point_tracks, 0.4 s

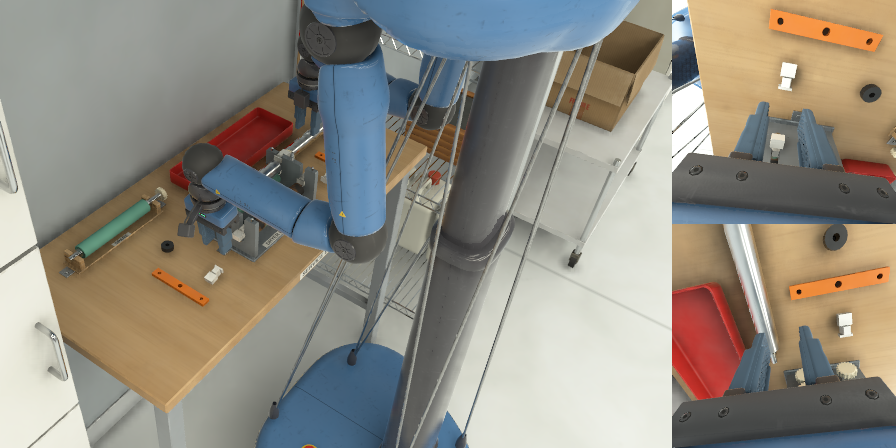R -69 -240 1819, -9 72 68, 83 44 -35, 34. L -241 36 1506, -1 64 77, -83 -43 35, 34. Base. Camera 1992, 9 -73 -68
0: (310.0, 83.0, 1.737)
1: (297.7, 120.6, 1.829)
2: (315.7, 129.2, 1.810)
10: (209.1, 201.1, 1.415)
11: (205.8, 234.7, 1.516)
12: (226.4, 246.4, 1.497)
base: (0.000, 0.000, 0.000)

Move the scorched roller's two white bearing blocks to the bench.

0: (312.8, 90.5, 1.647)
1: (299.9, 129.9, 1.738)
2: (318.9, 138.9, 1.719)
10: (230.4, 165.2, 1.425)
11: (221.7, 204.9, 1.519)
12: (242.4, 216.0, 1.500)
